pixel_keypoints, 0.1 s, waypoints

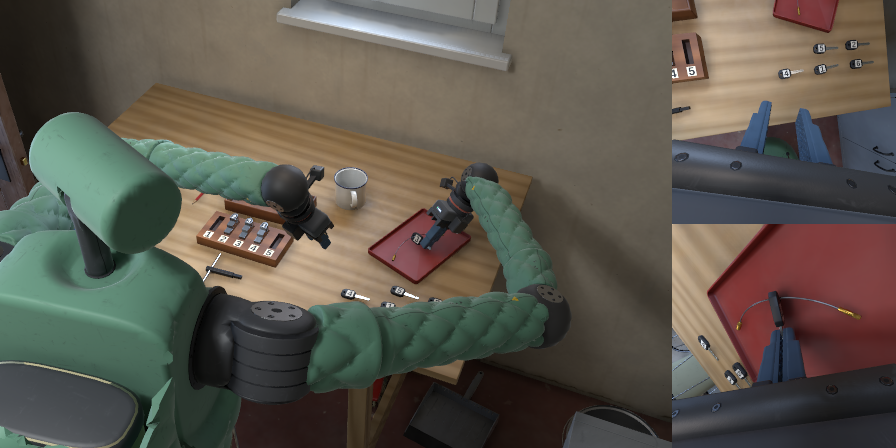R 226 48 1964, -55 72 43, 70 11 71, 1. L -37 30 1654, 28 47 84, 73 46 -50, 29. Camera 1378, 1 -74 -67

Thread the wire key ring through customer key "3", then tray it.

R619476499588526501591528498 L463479500490528500473512500
